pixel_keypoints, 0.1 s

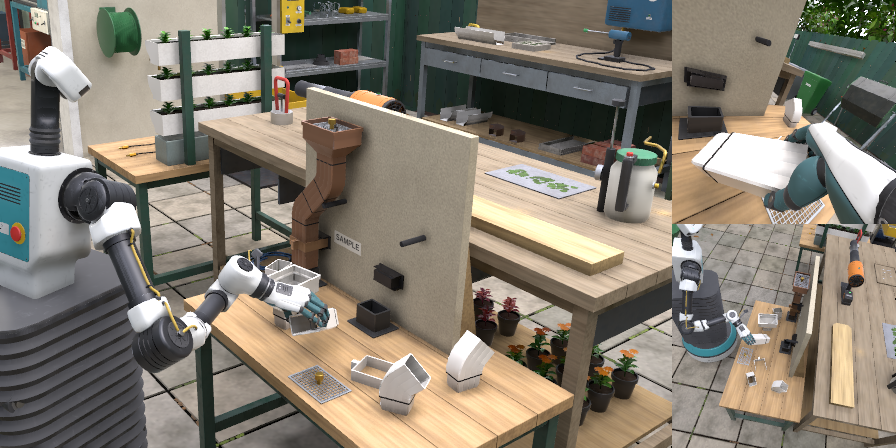R -72 240 1903, 32 77 56, 94 -20 -27, 72, tips 15 7 126, 21 93 126, 4 94 126, -13 95 121, -28 94 107. Base. Camera 1059, 2 -93 -37

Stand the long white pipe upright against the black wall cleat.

R462575512463634505491622514t502521499i500486501m500496500r500499500l500500500 B500500500
